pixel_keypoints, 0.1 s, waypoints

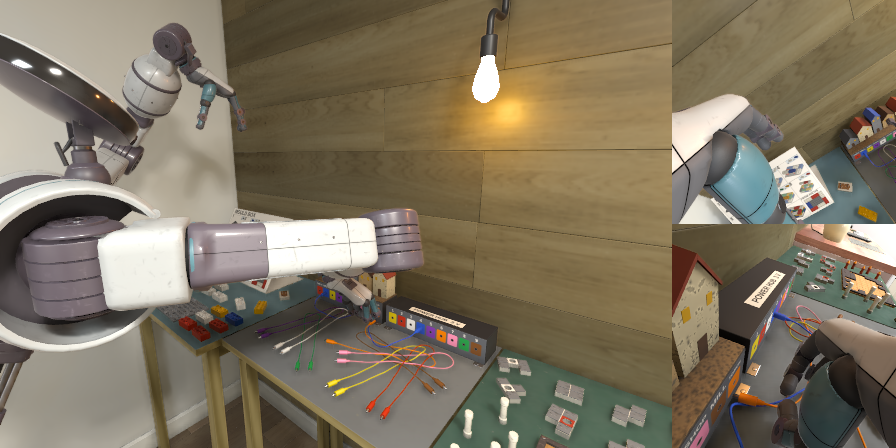R 88 304 1074, 21 89 41, 73 14 -67, 0, tips 23 44 132, 29 71 135, 9 54 82. L -359 -313 1066, 2 98 22, -69 17 -71, 119, tips 21 14 152, 30 -130 154, 6 -130 154. Base. Camera 570, -2 -98 -22

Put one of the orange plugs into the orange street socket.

R520595500523638504530643497t500493501i498509501m499501510 L383290500365350500405352500 B500500500
